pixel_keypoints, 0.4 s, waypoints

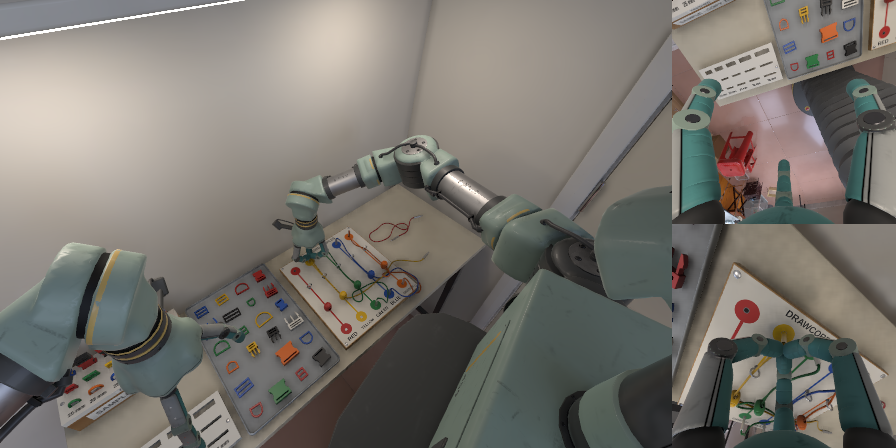R -77 98 917, 0 69 73, 71 -51 48, 0, tips 0 -9 133, 7 4 132, -5 3 133. L -205 223 434, 1 69 73, 62 -57 54, 142, tips 0 82 147, 71 -41 147, -71 -41 147. Base. Camera 1537, -1 -69 -73

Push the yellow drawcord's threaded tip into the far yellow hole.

R471506497471549497476543497t500502498i499500499m502498497 L320682499 B500500500
